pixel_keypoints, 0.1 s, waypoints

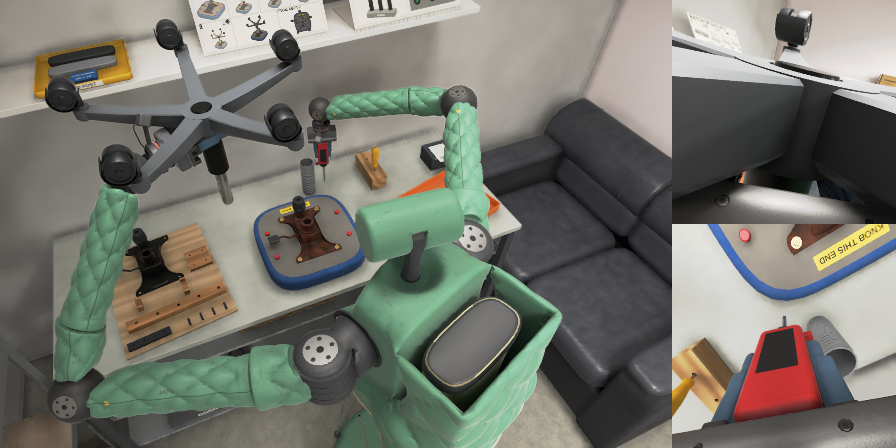R -52 -282 1880, 3 68 74, -99 10 -5, 42. L -266 -215 1038, 76 -53 36, 64 56 -53, 49. Base. Camera 2251, -3 -67 -74

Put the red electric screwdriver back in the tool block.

R502341527509376526496379525 L332389496387360499373343494 B500500500
